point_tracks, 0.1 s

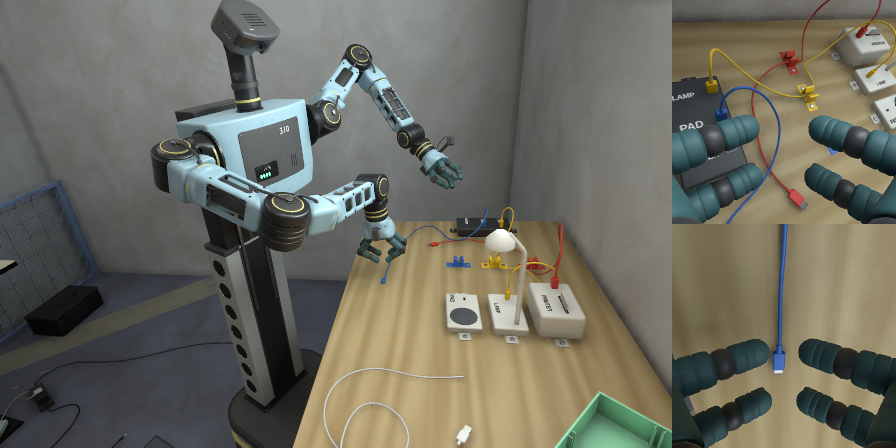R 133 102 1071, 20 89 41, 95 -6 -31, 16, tips 19 -16 109, 19 16 109, -19 16 109, -19 -16 109. L 364 -115 1171, 56 75 -34, -61 11 -78, 27, tips 19 22 109, 19 -22 109, -19 -22 109, -19 21 109. Base. Camera 617, -11 -90 -43
0: (376.8, 221.2, 1.022)
1: (377.1, 260.5, 1.077)
2: (389.9, 260.0, 1.065)
3: (0.019, -0.016, 0.109)
4: (0.019, 0.016, 0.109)
5: (-0.019, 0.016, 0.109)
6: (-0.019, -0.016, 0.109)
10: (430.2, 157.1, 1.212)
11: (453.0, 185.1, 1.153)
12: (458.9, 184.6, 1.190)
13: (0.019, 0.022, 0.109)
14: (0.019, -0.022, 0.109)
15: (-0.019, -0.022, 0.109)
16: (-0.019, 0.021, 0.109)
base: (0.000, 0.000, 0.000)

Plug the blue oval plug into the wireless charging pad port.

0: (381.2, 220.4, 1.026)
1: (377.6, 259.1, 1.083)
2: (390.4, 259.8, 1.072)
3: (0.019, -0.016, 0.110)
6: (-0.019, -0.016, 0.110)
10: (431.7, 156.8, 1.192)
11: (454.2, 188.0, 1.146)
12: (460.1, 185.5, 1.182)
15: (-0.019, -0.021, 0.109)
